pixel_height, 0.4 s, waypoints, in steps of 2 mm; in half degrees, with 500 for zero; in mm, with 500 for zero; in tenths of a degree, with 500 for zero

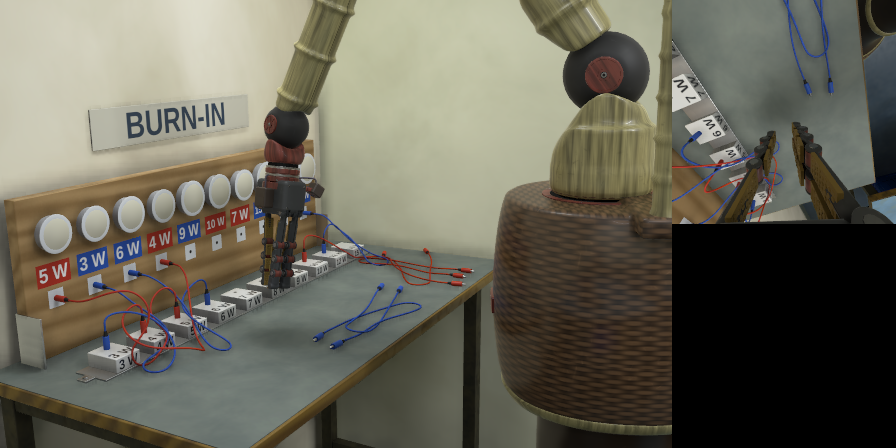R -127 406 1385, -12 98 -16, 65 -4 -76, 26. Base. Camera 1309, -1 22 98, 100 3 0

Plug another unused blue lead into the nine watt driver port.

R319305421515452496500 B500500500
